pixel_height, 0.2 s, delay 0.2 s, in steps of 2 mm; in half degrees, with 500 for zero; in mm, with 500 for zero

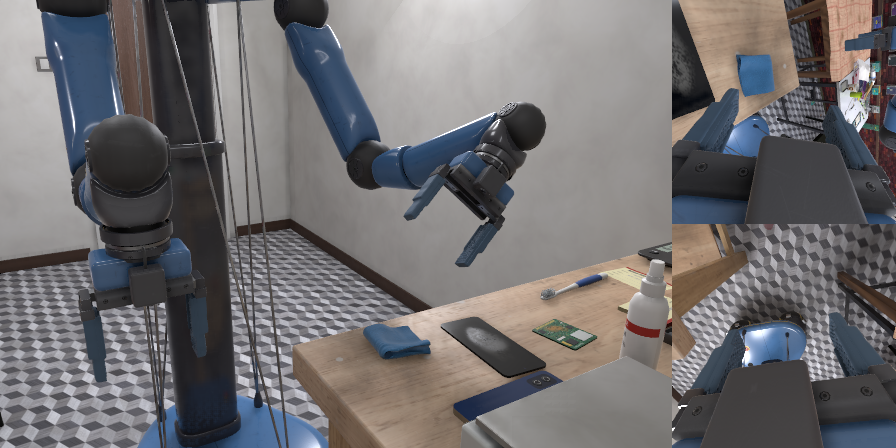R -204 310 511, 0 100 0, -88 0 -48, 94. L 151 239 713, -60 64 -47, -74 -67 5, 94. Camera 1267, 0 30 95, 100 0 0

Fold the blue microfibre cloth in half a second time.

done
